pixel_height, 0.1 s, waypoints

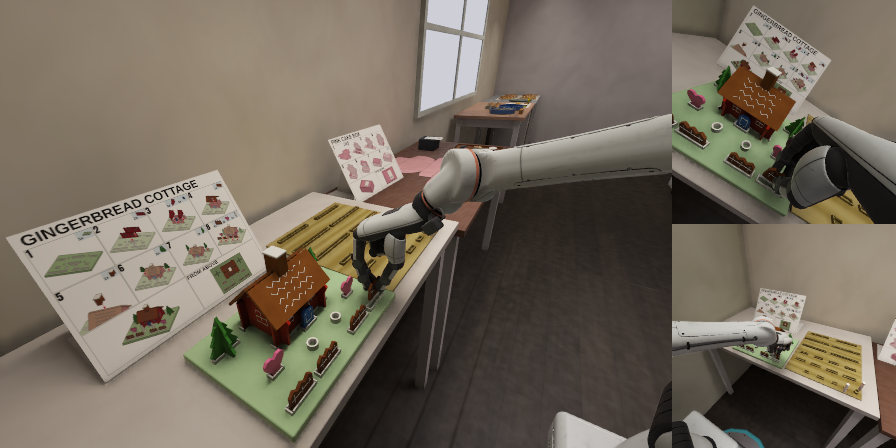R 65 414 528, -9 100 -3, -84 -5 55, 2, tips 21 54 176, 34 77 178, 9 78 177, -14 61 80, -31 59 72. Base. Camera 482, -2 46 89, 100 5 0

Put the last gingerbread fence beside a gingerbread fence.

R374281067500500500499t501509497i499496499m500496498r500500500l501500501 B500500500
